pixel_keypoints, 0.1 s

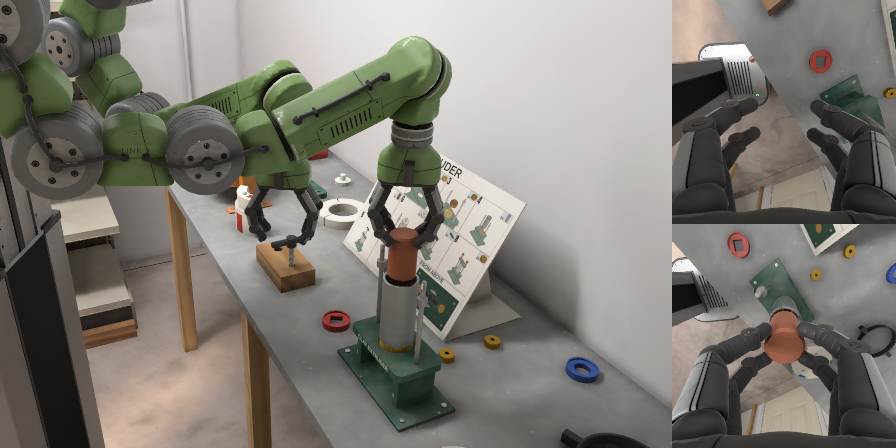R 105 15 987, -2 89 46, 99 8 -10, 25, tips 19 -20 147, 18 22 147, -18 23 146, -18 -22 146. L -91 12 1122, -3 89 46, 99 8 -9, 55, tips 18 35 146, 18 -35 146, -18 -35 146, -18 36 146. Base. Camera 756, 2 -89 -46

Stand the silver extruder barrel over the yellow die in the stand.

R572408499557514498577516500t500508498i501488497m501486496r501514496 L447414500469511500425506500i500499500r500500500 B500500500
